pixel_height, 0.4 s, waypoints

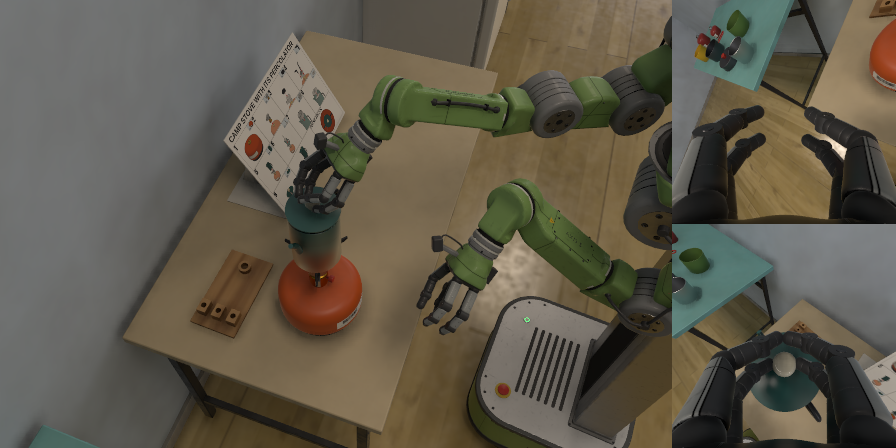R -81 943 702, -66 69 -30, -41 0 91, 0, tips 18 -8 143, 18 6 143, -18 19 147, -18 -19 146. L 151 1054 508, -54 67 -51, -8 57 82, 44, tips 19 30 146, 18 -30 147, -18 -30 147, -18 30 147. Base. Camera 1382, -2 83 56, 100 3 0

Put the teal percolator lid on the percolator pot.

R307199433500500501532t500481503i500520504m500507500r500493500 L432314327500501500501t500500500i500500500m500500500r500499500 B500500500
